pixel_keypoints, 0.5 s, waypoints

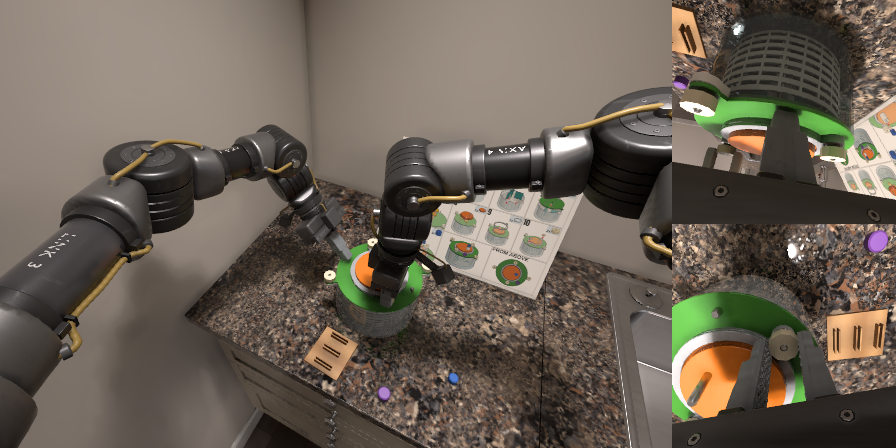R 104 138 628, 0 72 69, -45 62 -65, 24. L 21 68 723, 56 78 29, 51 -60 62, 0. Base. Camera 674, 0 -72 -69

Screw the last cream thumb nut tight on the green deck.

R559544501556603481546604523 L478482502511538505505550499 B500500500
